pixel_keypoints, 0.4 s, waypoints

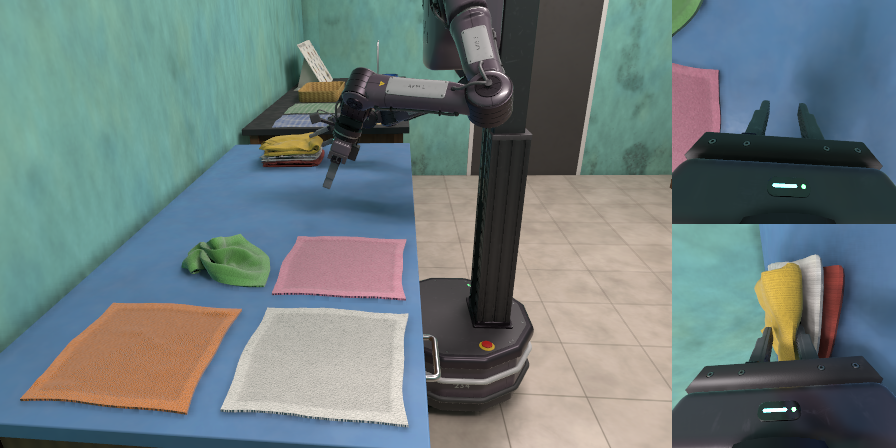R -76 -300 1799, -92 35 19, 40 84 36, 32. L -19 -114 1298, -33 84 42, 11 -41 91, 40. Base. Camera 1285, -4 -91 -41

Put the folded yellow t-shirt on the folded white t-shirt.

R508354500474362499481386501 L507371500 B500500500
